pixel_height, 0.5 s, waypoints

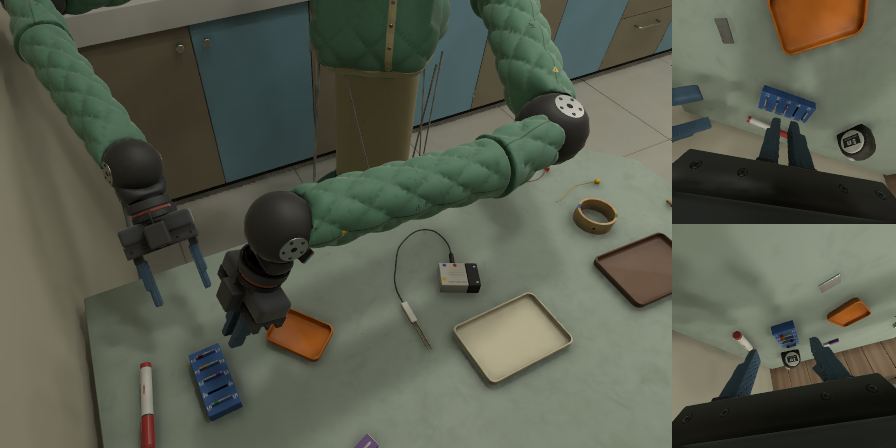R -253 649 443, 33 70 -63, 91 -6 41, 68. L -153 630 352, -39 90 -20, 54 5 -84, 12. Camera 737, -1 74 67, 100 1 0

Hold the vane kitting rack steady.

R190327055486494500500 L198353071492511504500
